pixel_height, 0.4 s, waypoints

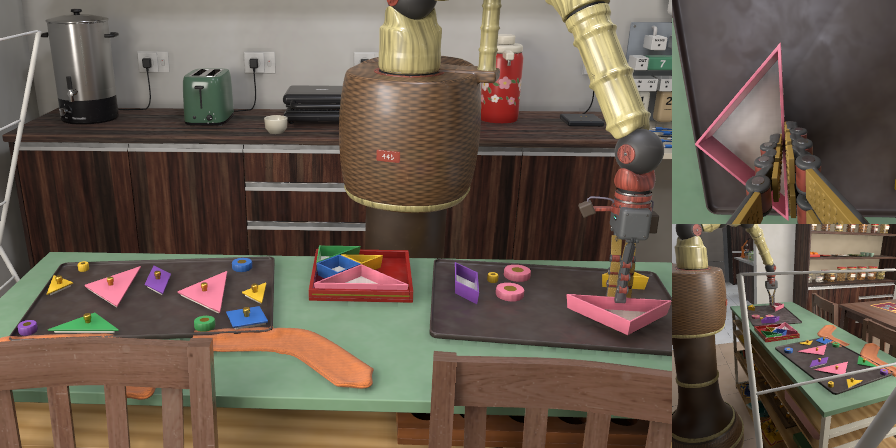R 548 614 1221, -1 100 -6, 15 6 99, 2. Base. Camera 675, 0 36 93, 100 0 0

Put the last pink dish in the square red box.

R589262112500517500498 B500500500
